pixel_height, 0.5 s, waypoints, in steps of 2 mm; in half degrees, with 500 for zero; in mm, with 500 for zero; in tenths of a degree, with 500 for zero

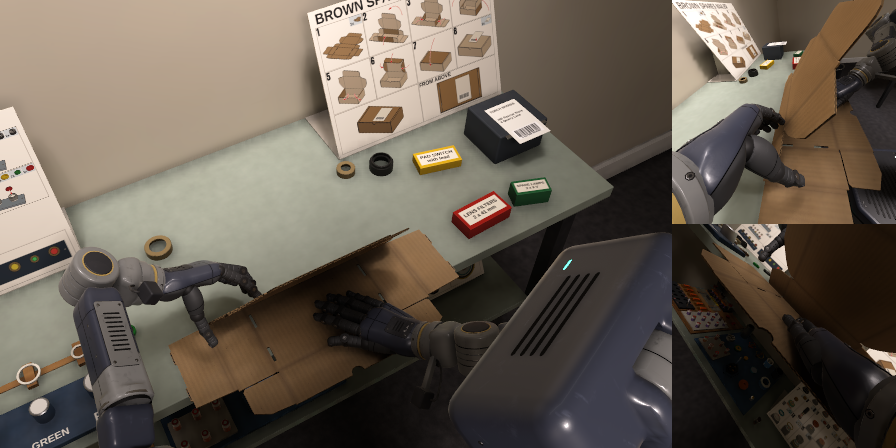R 25 1010 579, -34 92 21, -79 -40 46, 31, tips 57 103 74, 27 144 97, 4 154 102, -18 145 98, -40 121 87. L -185 903 584, 49 84 -23, -60 13 -79, 87, tips 15 5 125, 21 -97 125, 4 -99 125, -12 -99 122, -28 -98 106. Base. Camera 1758, -2 76 65, 100 2 0

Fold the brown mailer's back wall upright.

R363354367495500494484t499501500i500492508m502487512r502493508l499504494 L232319421515539522499t500500500i500503501m500500500r500500500l500498499 B500500500
